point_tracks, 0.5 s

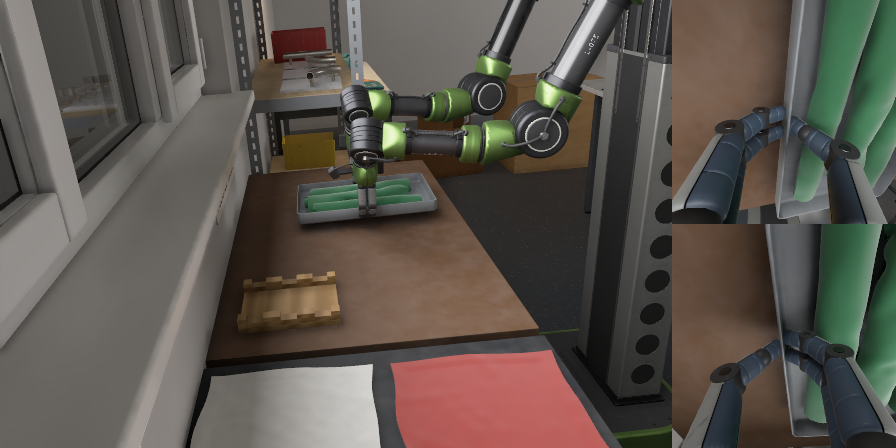R 64 -118 1614, 8 92 39, 4 39 -92, 0, tips 0 -8 145, 12 6 146, -12 6 146. L 72 -33 1413, 5 82 57, -6 -57 82, 0, tips 0 10 144, 12 -5 146, -12 -5 145. Base. Camera 1370, -7 -92 -39
0: (355.6, 137.2, 1.568)
1: (358.1, 178.7, 1.624)
2: (358.7, 181.1, 1.605)
3: (0.000, -0.008, 0.145)
4: (0.012, 0.006, 0.146)
5: (-0.012, 0.006, 0.146)
10: (364.0, 165.5, 1.344)
11: (364.8, 206.9, 1.421)
12: (365.6, 211.5, 1.404)
13: (0.000, 0.010, 0.144)
14: (0.012, -0.005, 0.146)
15: (-0.012, -0.005, 0.145)
base: (0.000, 0.000, 0.000)

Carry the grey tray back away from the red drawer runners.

0: (350.8, 141.7, 1.574)
1: (353.4, 182.9, 1.630)
2: (353.9, 185.3, 1.611)
3: (0.000, 0.010, 0.135)
4: (0.012, -0.009, 0.138)
5: (-0.012, -0.015, 0.135)
10: (358.3, 170.7, 1.348)
11: (359.2, 211.6, 1.426)
12: (359.9, 216.2, 1.409)
13: (0.000, -0.010, 0.134)
14: (0.012, 0.011, 0.137)
15: (-0.012, 0.009, 0.138)
